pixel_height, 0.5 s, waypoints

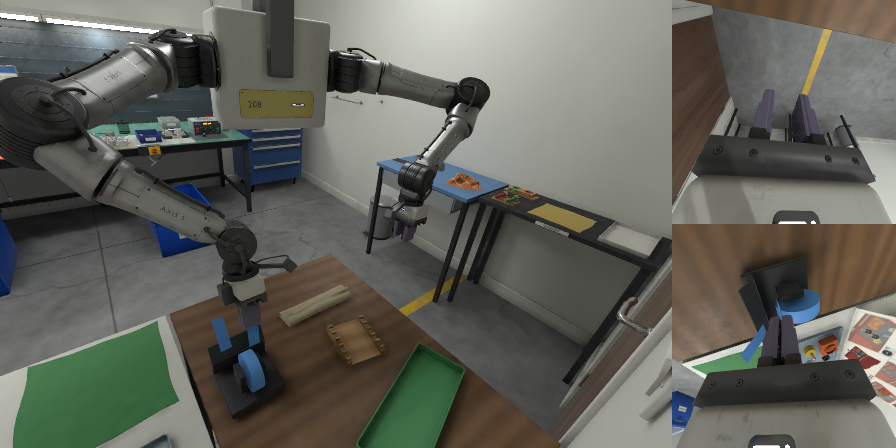R -138 491 453, 17 96 -22, 59 -28 -76, 1. L 235 435 759, 0 100 0, -59 0 81, 25. Base. Camera 644, 4 48 87, 100 -8 0

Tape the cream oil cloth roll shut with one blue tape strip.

R266297189501500501499 L403233209 B500500500
